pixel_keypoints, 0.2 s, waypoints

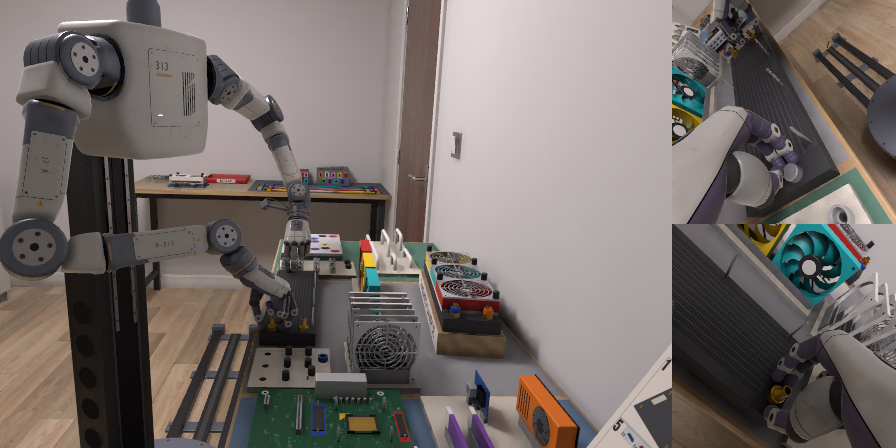R -137 213 1076, -3 98 21, 99 0 17, 26, tips 16 26 124, 24 67 125, 6 66 125, -10 40 66, -22 39 59. L -130 125 1457, -3 98 19, -3 -19 98, 0, tips 3 -49 118, 23 -57 125, 6 -56 125, -10 -43 56, -22 -42 51. Base. Camera 1299, 3 -97 -22

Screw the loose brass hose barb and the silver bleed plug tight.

R436567499427649493443644507t500501500i500500500m500499500r500500500l500500500 L455502501455561501454564501t514487495i498512495m500514494r500500500l500500500 B500500500
